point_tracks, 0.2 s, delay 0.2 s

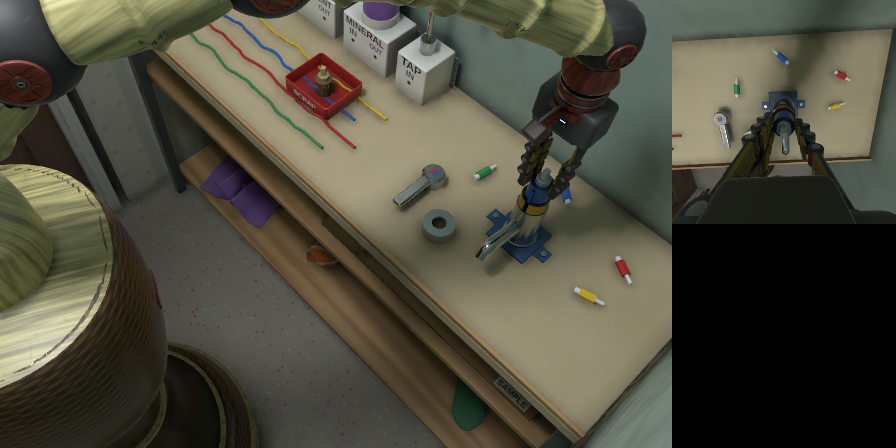R 311 -69 994, 1 53 85, 66 63 -40, 33. Camera 973, 0 -53 -85
0: (566.4, 123.9, 0.892)
1: (529.7, 166.4, 1.004)
2: (557.6, 187.8, 0.983)

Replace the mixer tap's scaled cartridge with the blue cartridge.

0: (564.2, 128.3, 0.901)
1: (536.5, 176.5, 1.006)
2: (547.0, 184.5, 0.998)
